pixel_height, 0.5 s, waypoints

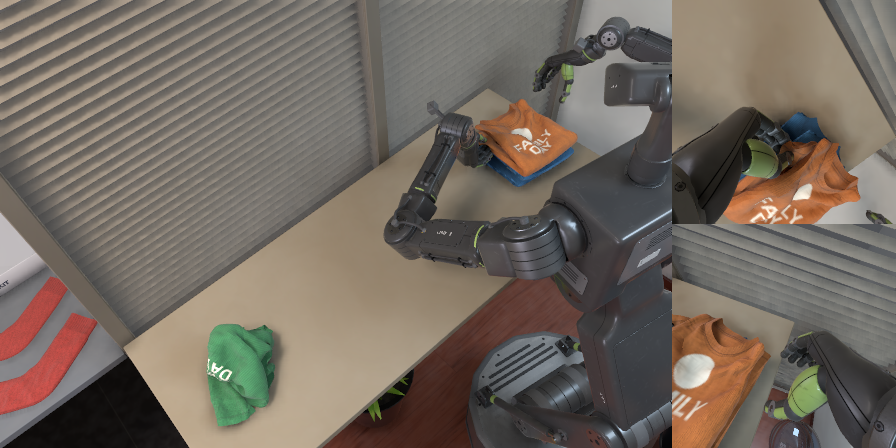R 450 1190 1305, -24 92 -32, -61 12 78, 67, tips 15 6 124, 22 88 126, 4 88 125, -13 88 122, -28 92 108. L 253 1225 1173, 71 40 59, 39 -91 14, 0, tips 16 -43 123, 22 -57 126, 4 -56 125, -13 -51 122, -28 -52 109. Base. Camera 1290, -9 79 60, 99 12 0

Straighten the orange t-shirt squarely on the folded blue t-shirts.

R548103061504502507514t500492500i500508500m500508500r500508500l500504498 L481141066500500501500t500490496i499510496m500502499r500499500l500499500 B500500500
